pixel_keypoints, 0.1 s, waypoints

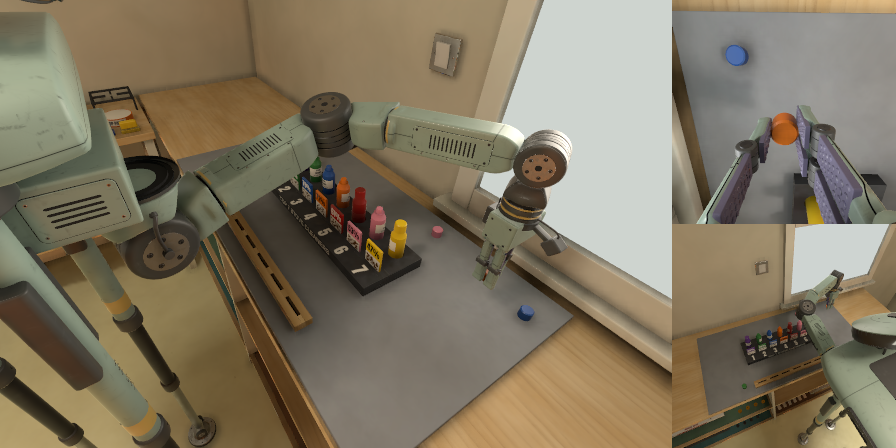R 301 92 658, -1 77 64, -84 34 -43, 25. Base. Camera 606, 2 -77 -64

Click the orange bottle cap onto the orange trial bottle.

R655445501642517498629527504 B500500500
